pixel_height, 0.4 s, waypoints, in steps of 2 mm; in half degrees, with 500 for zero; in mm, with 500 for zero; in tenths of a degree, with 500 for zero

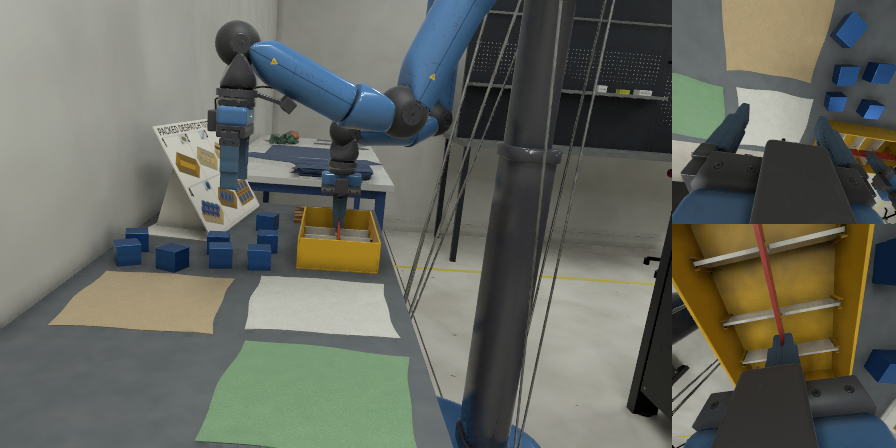R 30 331 1319, 0 100 -2, -100 0 -1, 3. L -166 173 960, 0 100 0, 0 0 100, 94. Base. Camera 1193, 2 25 97, 100 -7 0

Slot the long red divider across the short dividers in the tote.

R337224427500500500497 L233176510 B500500500
